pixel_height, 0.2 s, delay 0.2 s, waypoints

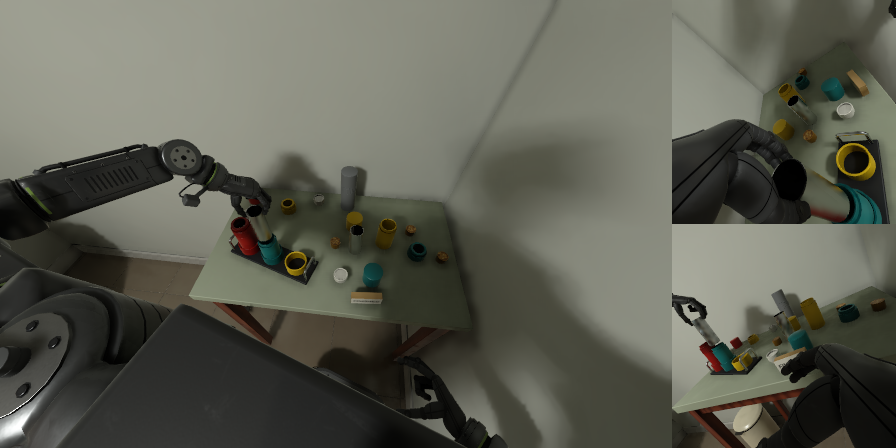R 138 576 26, -92 35 20, 22 0 98, 76, tips 13 -5 104, 20 84 105, 5 84 105, -8 34 56, -18 33 50. L -212 441 391, 0 100 0, -96 0 -29, 37, tips 13 -13 104, 20 -63 105, 5 -63 105, -8 -35 47, -18 -35 43. Base. Head 23 52. Camera 678, 0 78 62, 100 0 0

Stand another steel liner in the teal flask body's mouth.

R401385102501500500500t500500500i500500500m500500500l500500499 L256214226500500500486t501485498i499508499m500507498r500501501l501501501 B500500500
